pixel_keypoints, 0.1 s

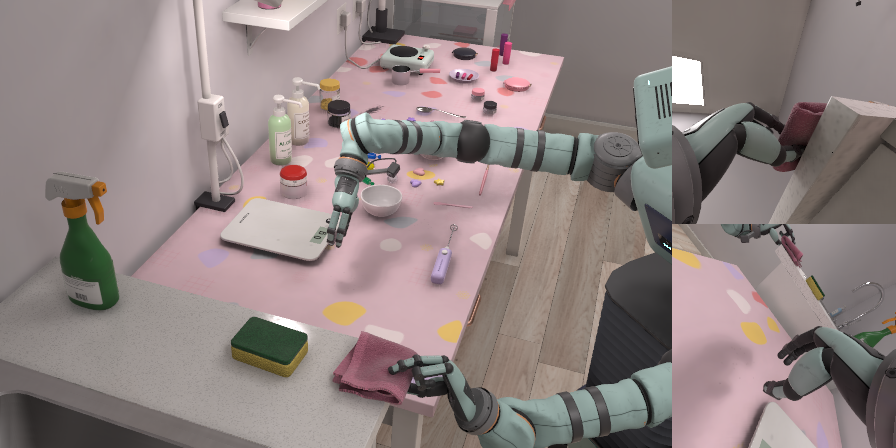R 8 24 1463, -15 91 39, -27 35 -90, 37, tips 12 15 104, 18 64 105, 3 64 105. L 82 210 1023, -99 1 -16, -8 83 55, 6, tips 21 -27 105, 18 -52 106, 5 -38 53. Camera 917, 1 -83 -56

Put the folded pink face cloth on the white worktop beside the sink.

R513431500t500500500i500499501m501500500 L644724501558744503560716501t501507501i500501500m500500500
